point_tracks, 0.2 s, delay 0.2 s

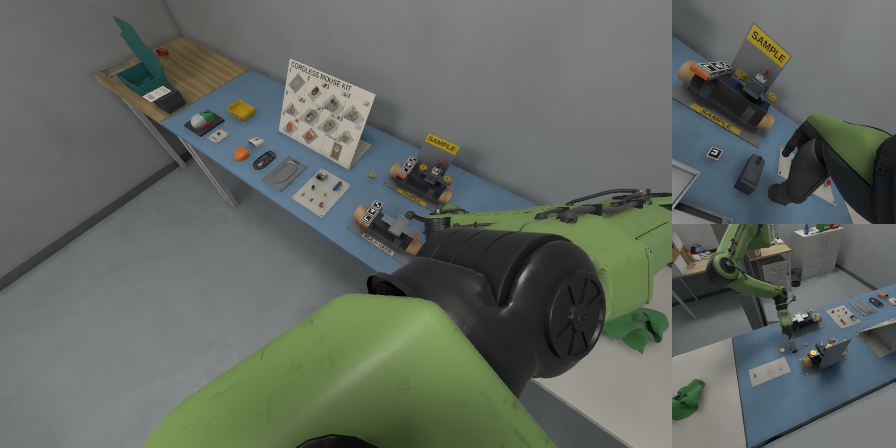R 343 0 730, 19 37 91, 68 -72 15, 29, tips 15 16 125, 15 76 126, 6 44 74, -10 40 66. Base. Camera 754, 0 -48 -88
0: (450.6, 207.0, 0.621)
1: (435.8, 228.6, 0.726)
2: (444.9, 217.7, 0.733)
3: (0.015, 0.016, 0.125)
4: (0.015, 0.076, 0.126)
5: (0.006, 0.044, 0.074)
6: (-0.010, 0.040, 0.066)
base: (0.000, 0.000, 0.000)

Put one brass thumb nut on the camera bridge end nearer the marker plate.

0: (463.4, 214.4, 0.644)
1: (446.9, 234.8, 0.747)
2: (454.8, 225.5, 0.756)
3: (0.015, 0.019, 0.125)
4: (0.015, 0.075, 0.126)
5: (0.006, 0.043, 0.074)
6: (-0.010, 0.040, 0.067)
